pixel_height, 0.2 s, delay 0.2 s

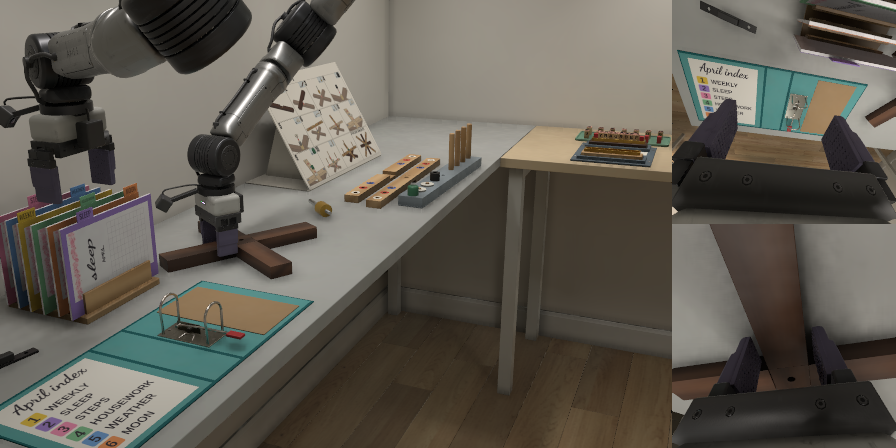R -232 492 1367, -1 100 0, -55 -1 84, 58. L -371 280 1034, 0 100 0, 44 0 90, 94. Base. Camera 518, -1 32 95, 100 2 0

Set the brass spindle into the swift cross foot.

R226221062503514493472 L076183239 B500500500
